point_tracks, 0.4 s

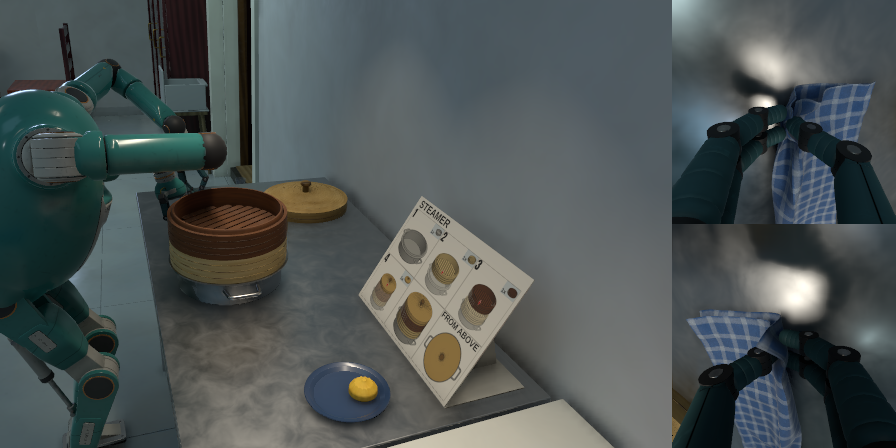R -460 -1 1669, 22 88 43, -98 21 6, 0, tips 0 -9 145, 12 4 146, -12 3 146. L -479 -113 1914, 21 88 42, 98 -21 -5, 0, tips 0 11 145, 12 -5 147, -12 -5 146. Base. Camera 764, 6 -91 -42
0: (168.4, 186.6, 1.618)
1: (185.4, 222.0, 1.669)
2: (179.0, 223.5, 1.670)
3: (0.000, -0.009, 0.145)
4: (0.012, 0.004, 0.146)
5: (-0.012, 0.003, 0.146)
10: (184.9, 158.0, 1.864)
11: (199.1, 189.7, 1.914)
12: (193.5, 190.9, 1.915)
13: (0.000, 0.011, 0.145)
14: (0.012, -0.005, 0.147)
15: (-0.012, -0.005, 0.146)
base: (0.000, 0.000, 0.000)

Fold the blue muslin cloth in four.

0: (161.5, 190.7, 1.623)
1: (179.4, 225.7, 1.673)
2: (173.1, 227.2, 1.674)
3: (0.000, 0.006, 0.137)
4: (0.012, -0.007, 0.141)
5: (-0.012, -0.007, 0.141)
10: (178.9, 161.7, 1.868)
11: (193.9, 193.1, 1.918)
12: (188.3, 194.4, 1.919)
13: (0.000, -0.005, 0.138)
14: (0.012, 0.008, 0.141)
15: (-0.012, 0.006, 0.141)
